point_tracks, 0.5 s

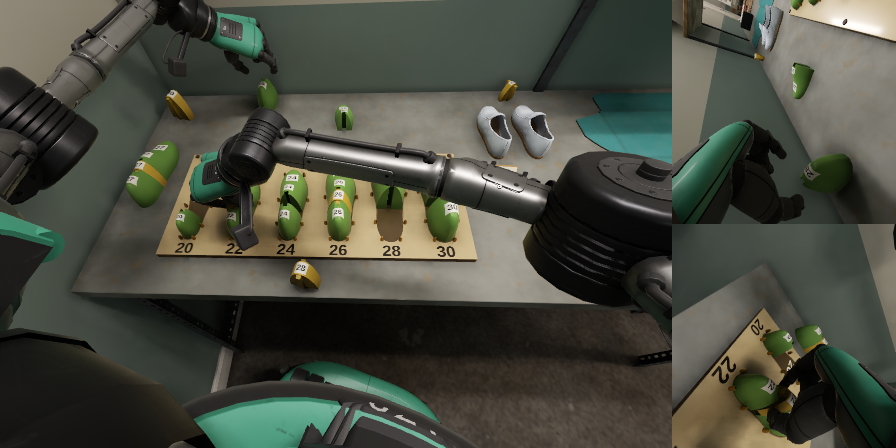R -180 -36 531, 5 21 98, -100 -1 5, 15, tips 16 26 124, 15 66 126, 7 45 63, -11 43 56, -22 42 51. L -175 -350 679, 7 1 100, -100 -3 7, 32, tips 15 -15 124, 15 -79 126, 6 -44 74, -10 -40 66, -21 -39 60. Base. Head 20 51. Camera 466, -4 -53 -85
0: (200.3, 179.2, 0.413)
1: (243.1, 202.9, 0.530)
2: (223.8, 202.7, 0.532)
3: (0.016, 0.026, 0.124)
4: (0.015, 0.066, 0.126)
5: (0.007, 0.045, 0.063)
6: (-0.011, 0.043, 0.056)
7: (-0.022, 0.042, 0.051)
10: (237.1, 34.5, 0.559)
11: (246.8, 68.6, 0.680)
12: (269.1, 68.4, 0.677)
13: (0.015, -0.015, 0.124)
14: (0.015, -0.079, 0.126)
15: (0.006, -0.044, 0.074)
16: (-0.010, -0.040, 0.066)
17: (-0.021, -0.039, 0.060)
base: (0.000, 0.000, 0.000)
head: (0.351, 0.893)

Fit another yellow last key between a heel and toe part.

0: (203.7, 184.1, 0.424)
1: (241.1, 206.8, 0.540)
2: (230.2, 206.6, 0.541)
3: (0.018, 0.045, 0.118)
4: (0.018, 0.049, 0.120)
7: (-0.021, 0.041, 0.051)
10: (237.2, 34.3, 0.559)
11: (246.8, 68.5, 0.680)
12: (269.2, 68.3, 0.677)
head: (0.351, 0.891)
